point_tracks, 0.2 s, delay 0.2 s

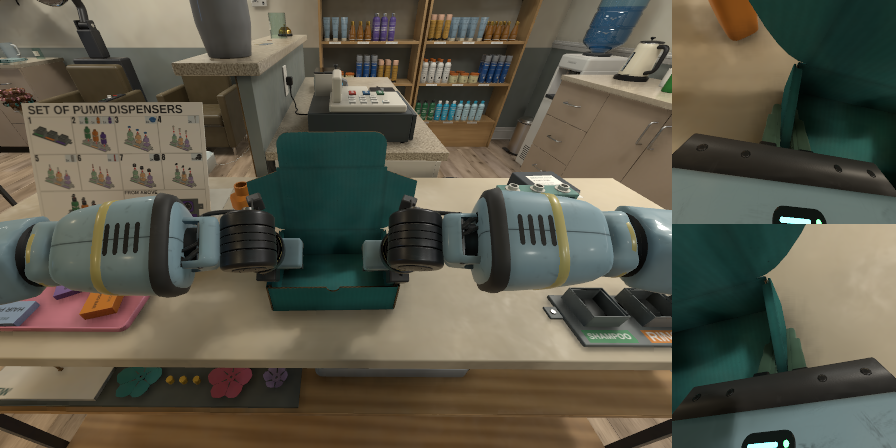R 102 83 541, -1 29 96, 100 -1 1, 9. L -114 76 540, -1 25 97, 100 -1 1, 9. Base. Camera 1224, 0 -78 -62
0: (397.9, 252.6, 0.427)
1: (377.1, 263.4, 0.541)
2: (391.2, 263.3, 0.542)
10: (265.0, 251.5, 0.424)
11: (286.8, 259.9, 0.540)
12: (272.5, 260.1, 0.540)
base: (0.000, 0.000, 0.000)

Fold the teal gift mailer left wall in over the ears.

0: (398.5, 257.5, 0.431)
1: (378.3, 265.0, 0.547)
2: (390.9, 264.9, 0.547)
10: (263.6, 259.9, 0.435)
11: (285.0, 266.3, 0.551)
12: (272.4, 266.3, 0.551)
